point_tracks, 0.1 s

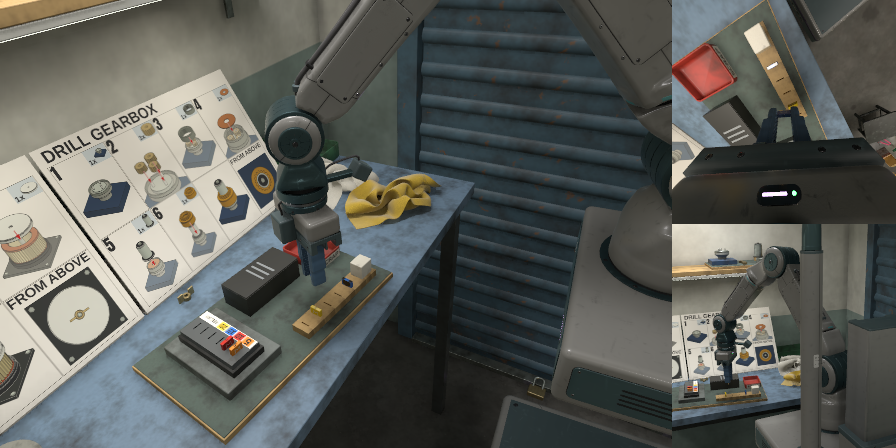R -33 70 734, 8 83 56, 50 45 -74, 18. Base. Camera 557, -7 -83 -56
0: (303.1, 201.4, 0.667)
1: (306.6, 263.8, 0.749)
2: (318.8, 277.4, 0.720)
base: (0.000, 0.000, 0.000)

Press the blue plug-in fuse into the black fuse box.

0: (277.1, 209.7, 0.651)
1: (287.4, 272.3, 0.732)
2: (291.2, 287.5, 0.703)
